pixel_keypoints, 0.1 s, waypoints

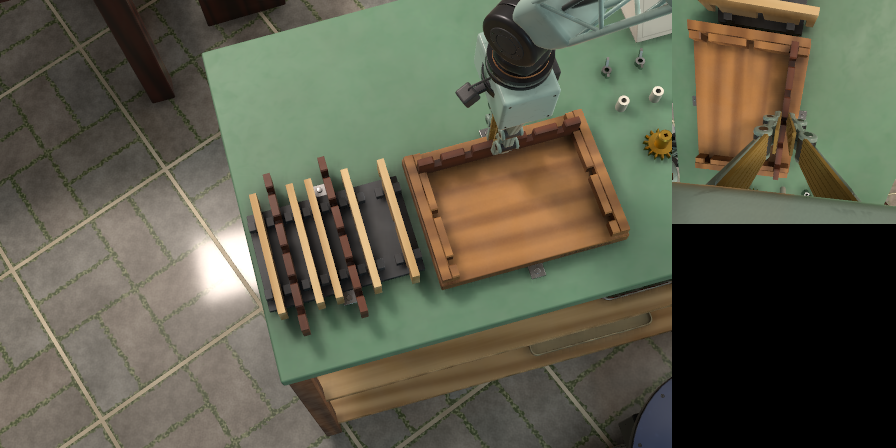R 263 -138 1413, 7 34 94, -26 -90 34, 11. Camera 2228, -7 -34 -94

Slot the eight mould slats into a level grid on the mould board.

R670320503664380504660363501
